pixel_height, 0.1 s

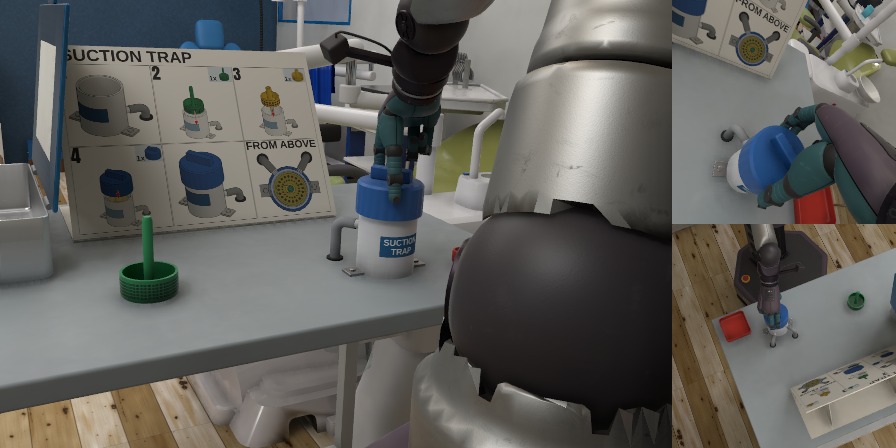R 81 191 832, 0 100 0, -5 0 100, 83, tips 15 -3 125, 24 94 125, 6 95 125, -10 40 62, -21 40 56. Camera 312, 1 29 96, 100 -5 0

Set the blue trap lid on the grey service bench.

R389182120500477500485t500518502i499488501m500491500r500500497l500500498
